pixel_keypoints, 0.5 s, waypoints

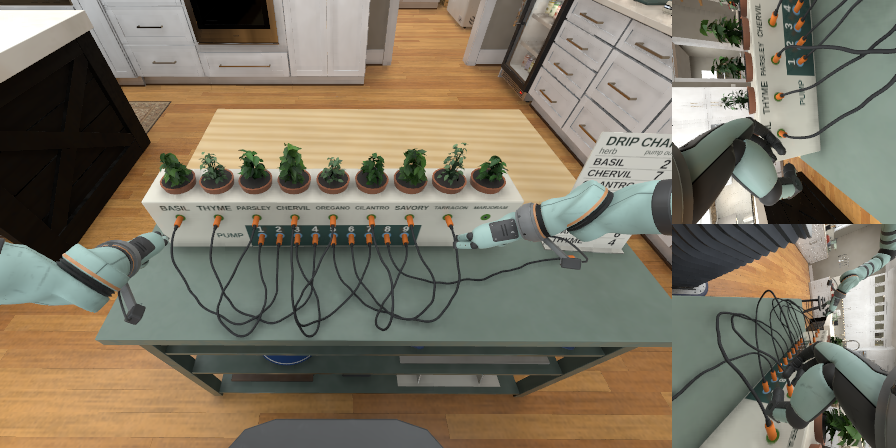R 268 39 599, -8 19 98, -99 13 -11, 8, tips 15 25 90, 15 54 92, 5 37 62. L -373 63 577, -58 28 77, -45 68 -58, 8, tips 14 -25 90, 15 -54 92, 5 -36 62. Base. Head 0 45. Camera 1414, 0 -65 -76

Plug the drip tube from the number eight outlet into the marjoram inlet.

R665513497636524498620528497t500501499i500500500m500500501 L314526500301556498316537504t500500500i500500500m500500500 B500462500
